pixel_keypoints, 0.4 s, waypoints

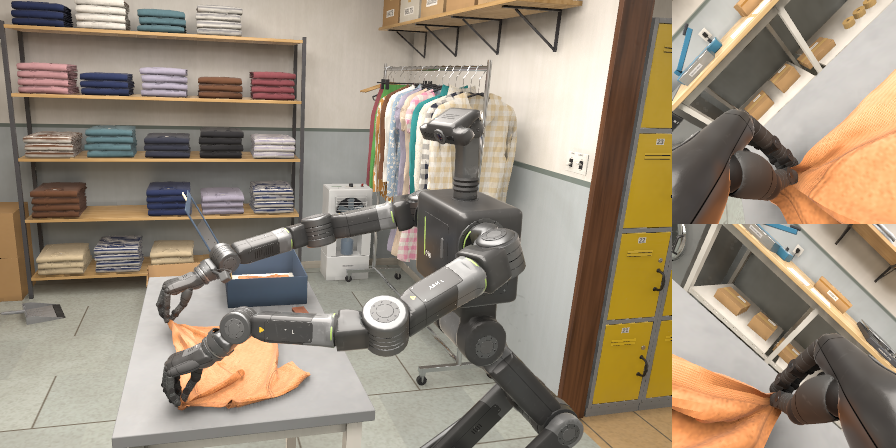R -462 258 1548, -33 94 10, -84 -25 -49, 0, tips 16 40 125, 22 51 126, 7 50 125, -12 47 122, -27 48 109. L -340 375 1227, -19 95 25, 98 17 8, 0, tips 15 -39 125, 22 -52 126, 8 -52 126, -12 -47 122, -27 -48 109. Base. Camera 713, 4 -97 -26

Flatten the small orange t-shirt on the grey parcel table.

R350571499344632502335632502t505544472i497474486m498487492r500500500l500500500 L349680499347754499337752499t506453471i496529485m497513493r500500500l500500500 B500500500
